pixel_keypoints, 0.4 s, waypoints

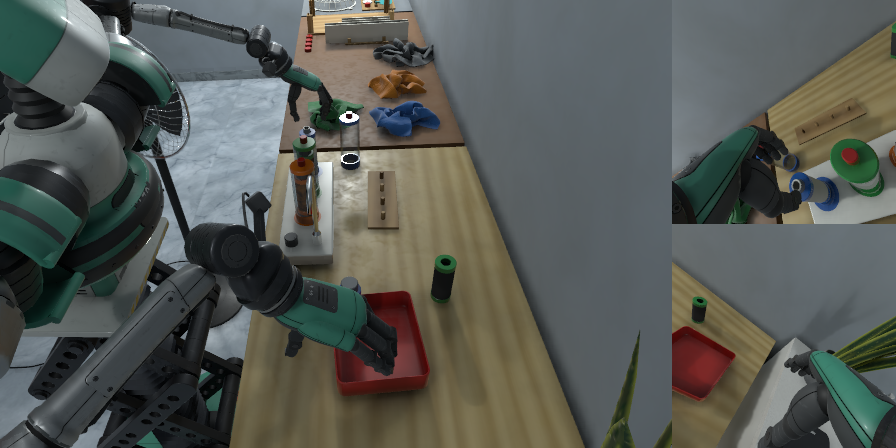R 3 156 582, 4 75 66, 100 -3 -3, 96, tips 15 -12 123, 21 106 124, 4 106 125, -13 107 122, -28 104 102. L -68 -283 1207, 4 75 66, -99 12 -7, 53, tips 15 -13 124, 21 -81 125, 4 -81 126, -12 -81 122, -28 -83 109. Base. Camera 806, -4 -75 -66

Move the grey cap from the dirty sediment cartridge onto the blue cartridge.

R497589501t500500500 L487259396476335403503331403t500500500i500500500m500500500r500500499l500500500 B500500500
